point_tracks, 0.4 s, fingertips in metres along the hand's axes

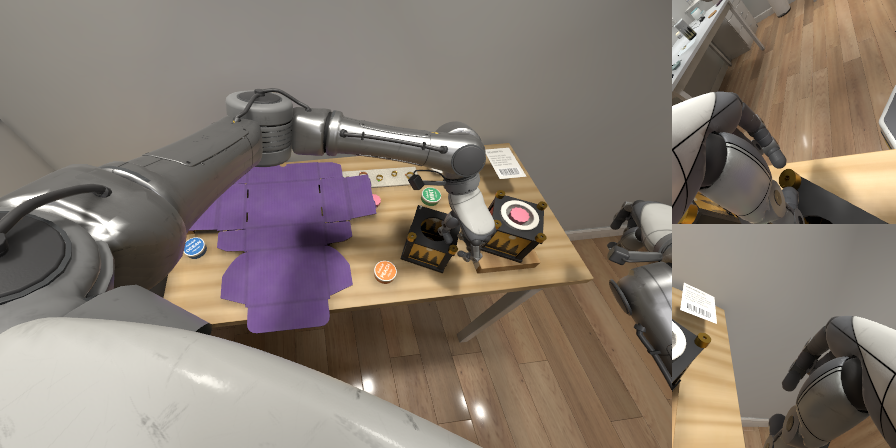R 536 25 603, 17 31 93, 38 -90 23, 14, tips 16 29 122, 18 72 124, 7 47 80, -11 43 71. L 259 52 684, -2 55 84, -55 -70 45, 11, tips 17 -32 122, 18 -71 124, 7 -48 69, -11 -45 62. Base. Head 24 56. Camera 1509, 0 -56 -83
0: (661.6, 214.8, 0.491)
1: (610.3, 243.8, 0.599)
2: (613.3, 227.9, 0.607)
3 thumb: (0.016, 0.029, 0.122)
4 index: (0.018, 0.072, 0.124)
5 middle: (0.007, 0.047, 0.080)
6 ring: (-0.011, 0.043, 0.071)
10: (474.4, 215.7, 0.583)
11: (448.0, 241.5, 0.691)
12: (458.3, 252.1, 0.677)
13 thumb: (0.017, -0.032, 0.122)
14 index: (0.018, -0.071, 0.124)
15 middle: (0.007, -0.048, 0.069)
16 ring: (-0.011, -0.045, 0.062)
base: (0.000, 0.000, 0.000)
head: (0.415, 0.977)

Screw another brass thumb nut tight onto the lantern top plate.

0: (661.9, 215.0, 0.491)
1: (610.6, 244.0, 0.599)
2: (613.6, 228.2, 0.607)
3 thumb: (0.016, 0.030, 0.123)
10: (473.3, 216.0, 0.583)
11: (445.4, 246.5, 0.684)
12: (460.5, 248.4, 0.682)
13 thumb: (0.016, -0.031, 0.122)
14 index: (0.017, -0.071, 0.124)
15 middle: (0.007, -0.048, 0.080)
16 ring: (-0.011, -0.044, 0.071)
head: (0.413, 0.977)
